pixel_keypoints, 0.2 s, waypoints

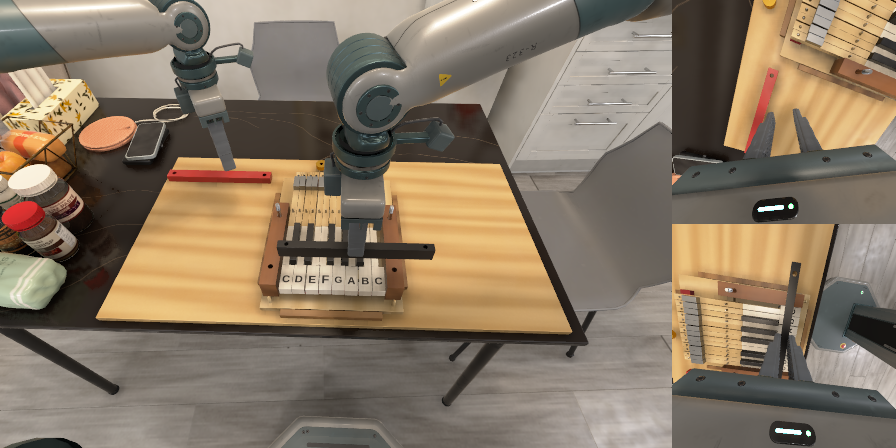R 31 30 505, 0 62 78, -3 78 -62, 13. L -231 -139 677, 0 63 78, 44 70 -57, 34. Base. Head 2 51. Camera 564, 0 -62 -78

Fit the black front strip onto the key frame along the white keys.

R497497488497561483497578498 L365321539383408534383384535 B500500500
